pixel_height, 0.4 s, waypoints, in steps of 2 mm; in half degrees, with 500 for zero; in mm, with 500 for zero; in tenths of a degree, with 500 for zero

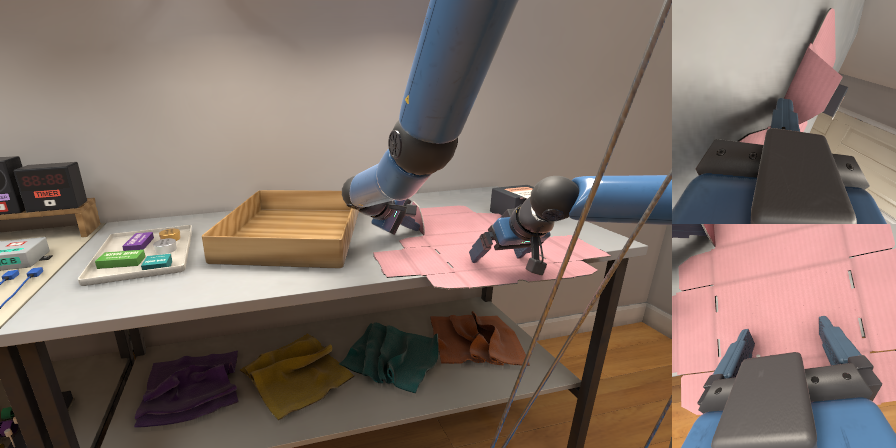R 341 360 788, -10 74 66, 99 0 15, 94. L 191 359 976, 67 56 49, 47 -83 30, 0. Base. Camera 1121, -1 34 94, 100 3 0

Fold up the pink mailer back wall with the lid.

R496257375497500500500 L418209408543523503501 B500500500
